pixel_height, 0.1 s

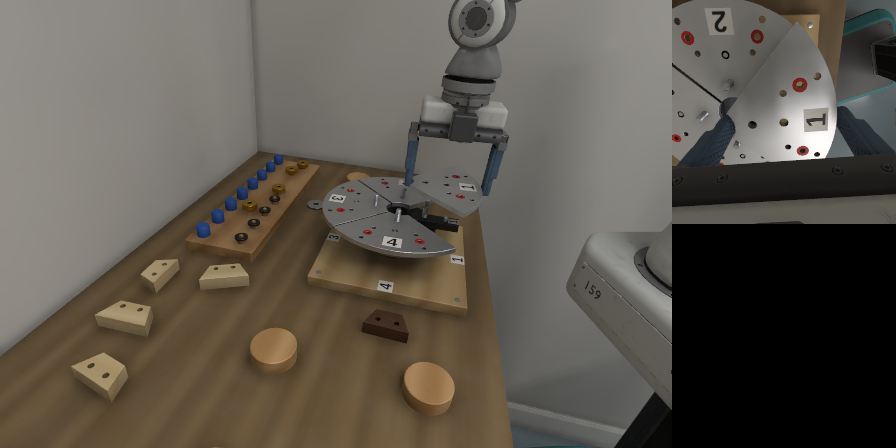R 184 240 551, 0 100 0, 98 0 -18, 105. Base. Camera 388, 3 51 86, 100 -6 0

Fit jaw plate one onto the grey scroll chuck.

R450189139500507500490 B500500500
